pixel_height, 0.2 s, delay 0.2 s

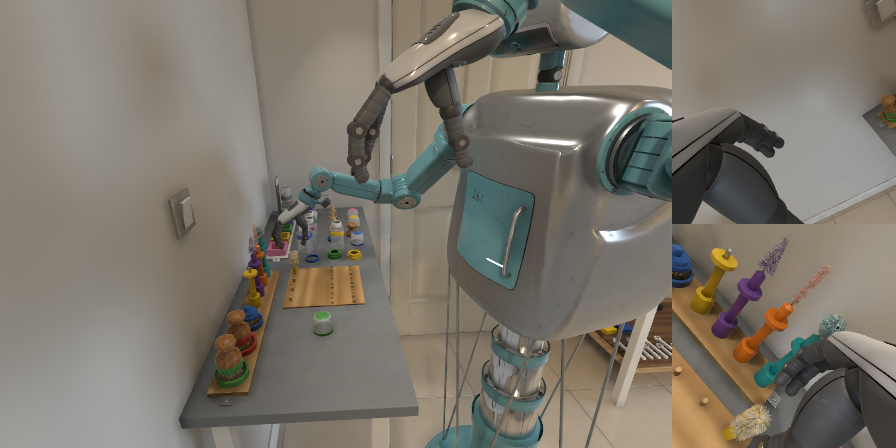R -162 454 1000, 0 100 0, -98 0 -19, 53, tips 15 13 124, 23 81 125, 6 81 125. L 77 78 363, 0 100 0, 98 0 22, 96, tips 15 12 123, 21 -106 124, 4 -106 125. Base. Camera 570, -2 37 93, 100 5 0

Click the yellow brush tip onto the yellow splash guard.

R293255068500500500488t500506500i500494500m500494500 L412161491 B500500500
